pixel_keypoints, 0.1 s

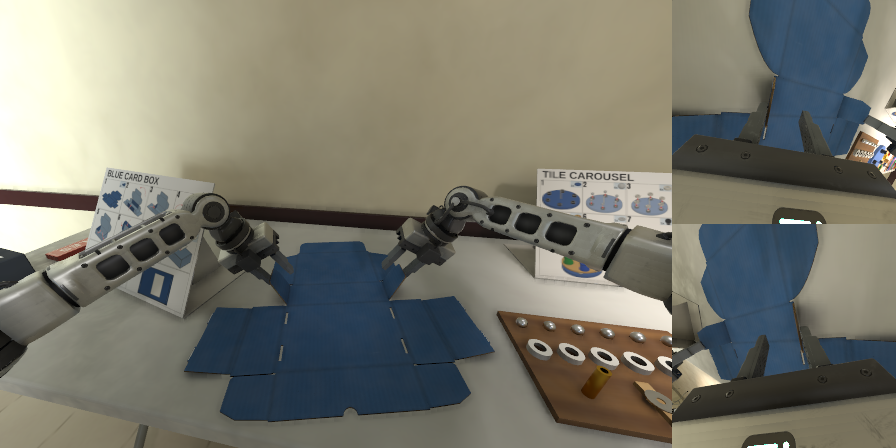R 141 103 566, -49 67 56, 87 42 26, 45. L -130 111 548, 46 65 61, 87 -47 -15, 45. Base. Camera 409, 0 -91 -42

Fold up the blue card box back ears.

R586517500538554493556571494 L415525504465558499445578501 B500500500
